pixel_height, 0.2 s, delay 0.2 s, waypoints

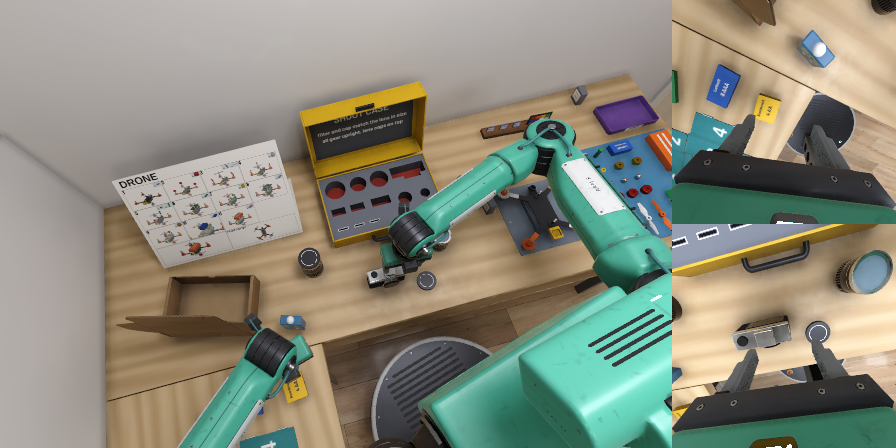R 92 979 315, -1 100 1, 98 1 20, 74. L -173 946 80, 0 100 1, 87 0 49, 77. Base. Camera 1097, -7 91 40, 100 8 0

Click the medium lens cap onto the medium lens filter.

R427274056499474499500 L291362151501500500500 B500500500
